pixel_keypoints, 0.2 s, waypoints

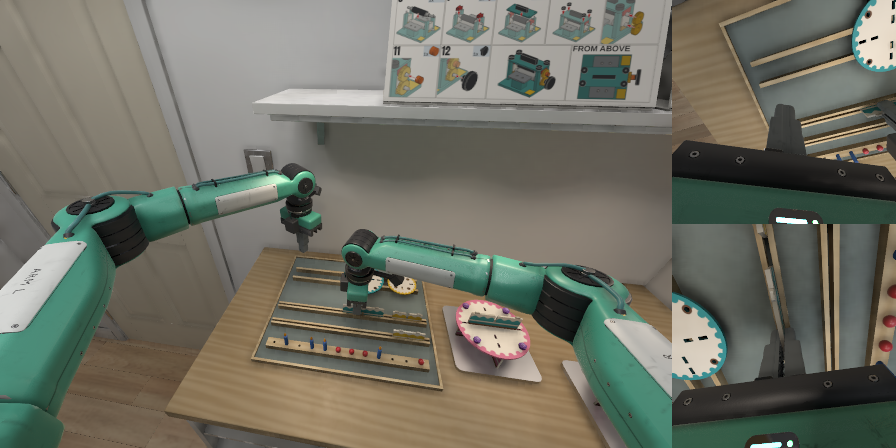R 57 229 696, 0 83 55, -15 55 -82, 3. L -94 67 742, 1 84 55, 81 32 -50, 0. Base. Camera 616, 0 -83 -55

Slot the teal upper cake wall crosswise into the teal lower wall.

R541554432536603434538610443 L463480500470536497463530503 B500501500
